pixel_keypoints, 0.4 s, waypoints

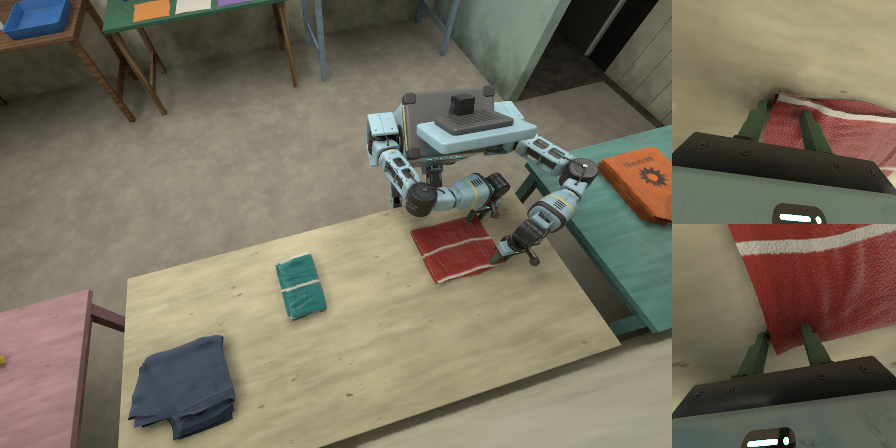R 591 -24 1359, -4 58 81, -96 20 -19, 46. L 649 138 1262, -5 53 85, -96 20 -18, 46. Base. Camera 2000, -4 -50 -86

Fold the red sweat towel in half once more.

R647464501641489500631492502 L676530501655553502667549501 B500500500
